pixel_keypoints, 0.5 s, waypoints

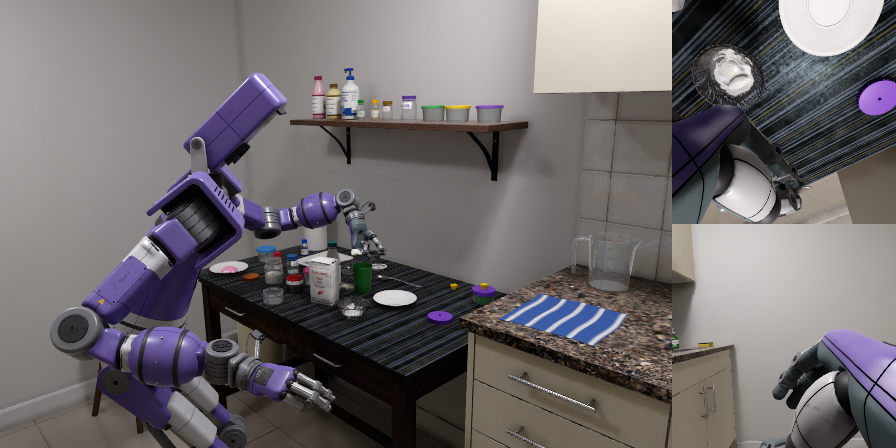R -25 334 1013, 83 55 10, 33 -34 -88, 35, tips 15 22 124, 24 72 125, 6 72 125, -10 40 66. L 139 85 1705, 58 32 -75, 24 -95 -22, 0, tips 17 -40 124, 25 -51 126, 8 -52 125, -10 -43 56. Base. Camera 710, -2 -97 -23

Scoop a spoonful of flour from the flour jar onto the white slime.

R432714500481765498490763503t500500500r500500499 L521537528544556530542565531t505479491i496510496m497513493r500500500 B500500500
